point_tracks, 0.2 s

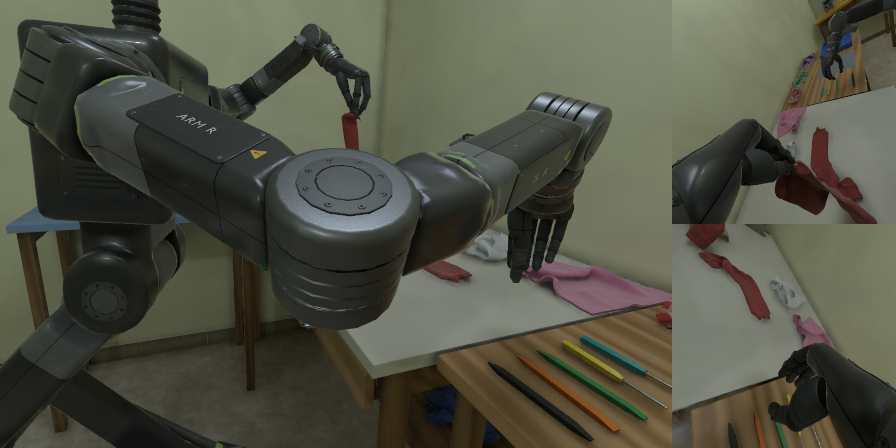R 265 62 557, -4 96 26, 42 -22 88, 37, tips 15 21 124, 21 73 125, 4 73 125, -12 73 122, -28 75 109. L 47 -293 973, 11 98 17, -83 0 55, 0, tips 13 -44 125, 22 -51 126, 1 -50 127, -12 -46 122, -28 -49 109. Base. Camera 1139, 4 -96 -26
0: (529.8, 184.3, 0.525)
1: (515.6, 272.0, 0.532)
2: (515.8, 259.4, 0.582)
3: (0.015, 0.021, 0.124)
4: (0.021, 0.073, 0.125)
5: (0.004, 0.073, 0.125)
6: (-0.012, 0.073, 0.122)
7: (-0.028, 0.075, 0.109)
10: (348.5, 59.4, 0.954)
11: (350.2, 109.3, 0.979)
12: (356.9, 108.0, 0.968)
13: (0.013, -0.044, 0.125)
14: (0.022, -0.051, 0.126)
15: (0.001, -0.050, 0.127)
16: (-0.012, -0.046, 0.122)
17: (-0.028, -0.049, 0.109)
base: (0.000, 0.000, 0.000)

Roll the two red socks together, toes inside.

0: (530.0, 184.4, 0.525)
1: (515.8, 272.1, 0.532)
2: (515.9, 259.5, 0.582)
5: (0.004, 0.072, 0.125)
6: (-0.012, 0.072, 0.121)
7: (-0.027, 0.076, 0.109)
10: (352.9, 66.8, 0.955)
11: (354.3, 116.4, 0.981)
12: (361.1, 115.2, 0.970)
13: (0.019, -0.079, 0.108)
14: (0.019, -0.029, 0.115)
15: (0.005, -0.039, 0.120)
16: (-0.012, -0.047, 0.122)
17: (-0.028, -0.050, 0.109)
